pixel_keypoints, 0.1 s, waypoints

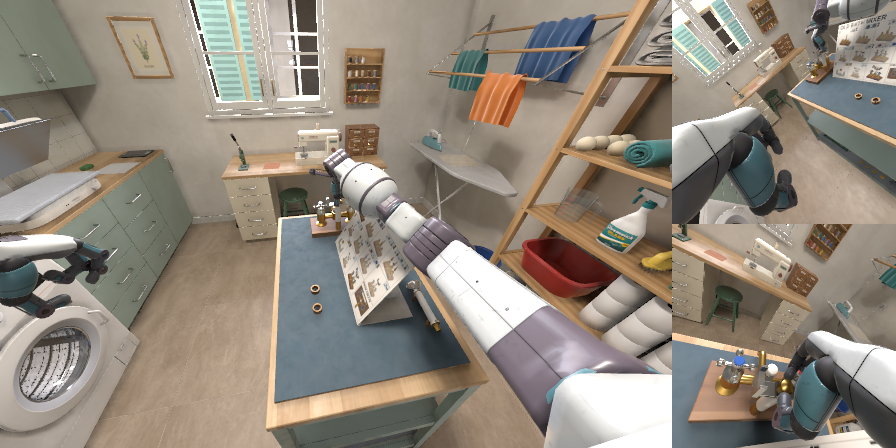R 15 -97 1011, 0 81 59, 25 -57 78, 11, tips 24 35 133, 26 78 135, 9 54 91. L -496 133 434, 0 81 58, -12 58 -80, 17, tips 24 -32 133, 25 -85 135, 8 -54 93. Base. Camera 706, 0 -81 -59

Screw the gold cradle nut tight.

R503430500502470494502463506t500497500i500502500m500501500 L196530500234613494257587505t500499500i500500500m500500500 B500501500
